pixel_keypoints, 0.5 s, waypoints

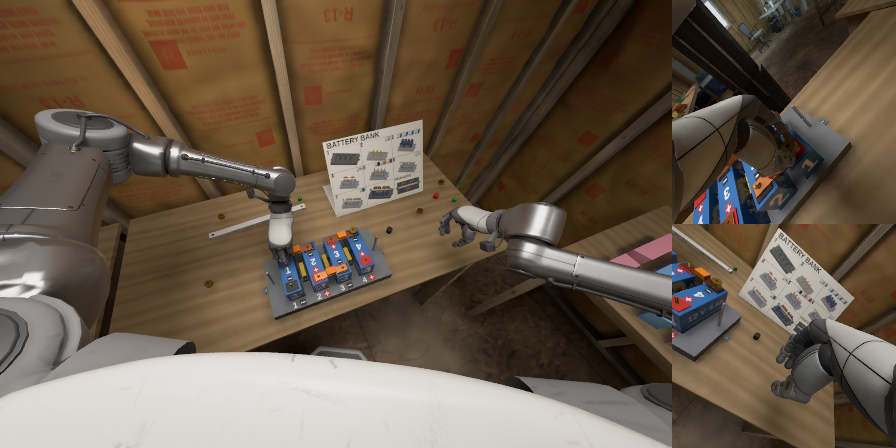R 340 39 664, 0 57 82, -36 -77 53, 28, tips 15 29 134, 26 73 135, 7 73 135, -11 43 71. L -167 87 712, 1 57 82, -4 -82 57, 14, tips 16 -35 133, 26 -68 136, 6 -63 134, -11 -47 60. Base. Head 5 55. Camera 761, 0 -57 -82

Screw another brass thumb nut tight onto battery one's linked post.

R633481500t499500500i500500500r500500500 L438508503449530505443549499t500501500i501499500m500498500r500500500 B500500500 E501500
